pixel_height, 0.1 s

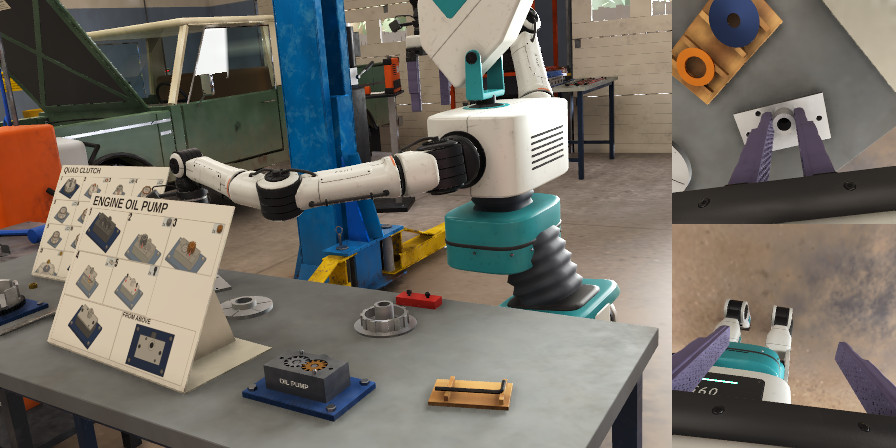R 223 152 1789, 0 100 0, 62 0 78, 128. L -344 467 1542, 0 100 0, -32 0 95, 25. Base. Camera 493, -2 24 97, 100 10 0

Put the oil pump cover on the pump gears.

R431102342 L203272033500500500475
